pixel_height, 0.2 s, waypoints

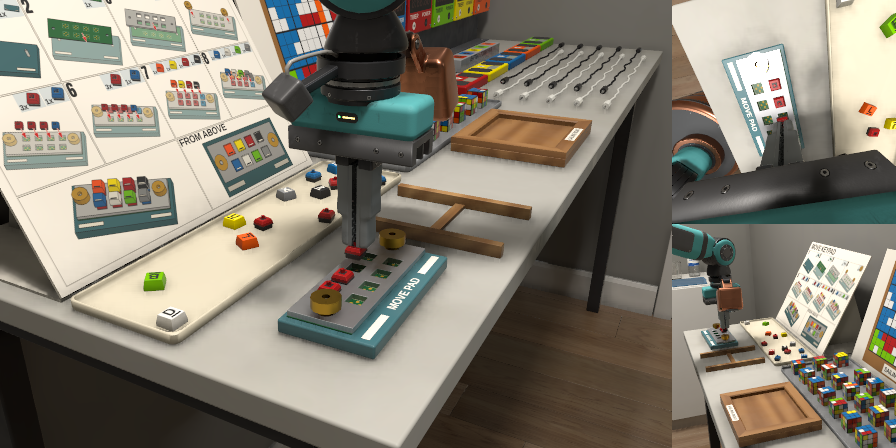R 19 238 531, 0 100 0, -89 0 46, 3. Camera 293, 0 40 92, 100 1 0

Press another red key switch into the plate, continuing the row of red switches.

R357242042500500500498
